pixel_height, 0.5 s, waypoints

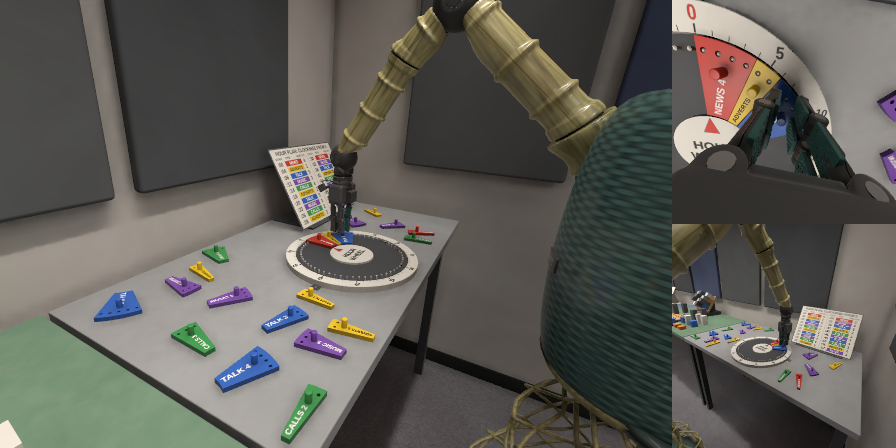R 31 377 1047, 0 100 0, 61 0 79, 19. Camera 417, 2 33 94, 100 -5 0

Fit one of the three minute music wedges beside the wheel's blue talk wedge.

R332218077500503500509
